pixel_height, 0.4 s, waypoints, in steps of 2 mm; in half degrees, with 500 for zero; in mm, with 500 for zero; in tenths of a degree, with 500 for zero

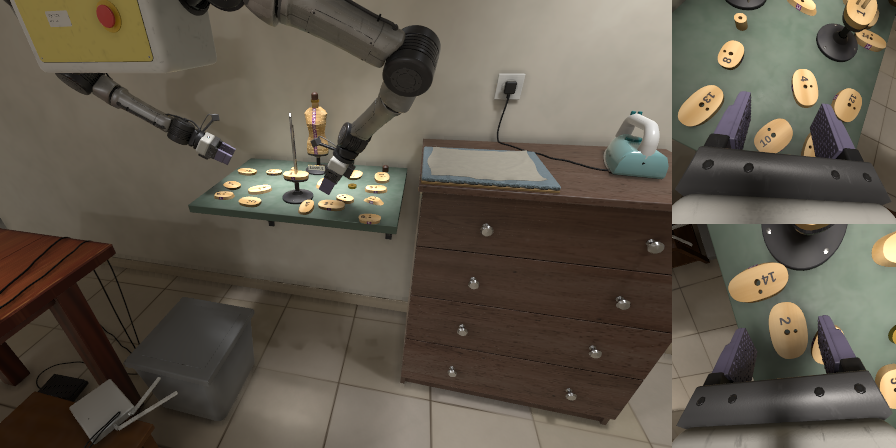R -34 437 983, -44 89 13, 28 0 96, 69. L -402 396 1165, 83 56 8, 11 0 -99, 67. Base. Camera 1340, -1 51 86, 100 3 0

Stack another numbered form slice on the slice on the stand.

R329186446499500496499 L228154473
